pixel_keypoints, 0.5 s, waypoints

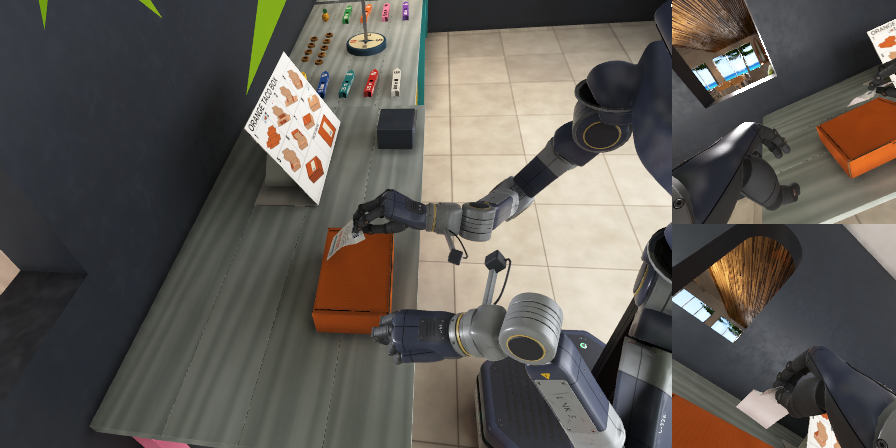R 52 8 962, -79 35 50, -60 -61 -52, 0, tips 14 43 123, 24 53 125, 6 54 124, -11 43 56, -22 42 51. L 114 188 758, -10 44 89, 98 17 2, 44, tips 15 -17 124, 24 -76 126, 6 -76 125, -10 -40 66, -21 -39 59. Base. Camera 874, -12 -70 -70

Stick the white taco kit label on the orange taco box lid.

R573473499527510500520499497t501505498i499496498m500497499r500500500l501500500 L586640500587672500546662500t500500500i500500500m500500500r500500499l500500499 B500500500
